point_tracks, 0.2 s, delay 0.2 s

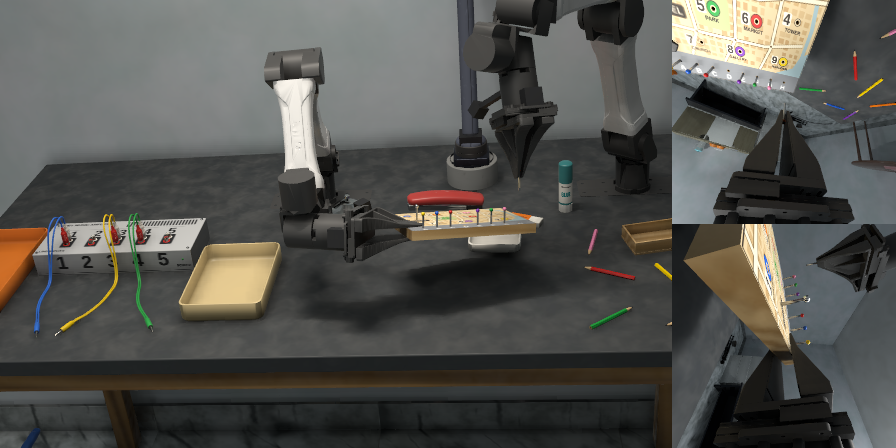R 123 10 1535, 94 4 -34, -2 -98 -19, 15. L 282 -83 1531, 12 99 -5, 97 -11 23, 5. Camera 1675, -11 -88 -47
0: (341.6, 225.8, 1.576)
1: (414.4, 240.3, 1.539)
2: (414.3, 218.4, 1.532)
10: (507.0, 93.6, 1.537)
11: (524.3, 169.0, 1.534)
12: (509.6, 170.4, 1.528)

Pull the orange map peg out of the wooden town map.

0: (341.6, 230.6, 1.575)
1: (414.4, 244.0, 1.540)
2: (414.7, 228.5, 1.534)
10: (507.2, 96.1, 1.543)
11: (523.4, 171.3, 1.538)
12: (510.2, 172.6, 1.534)
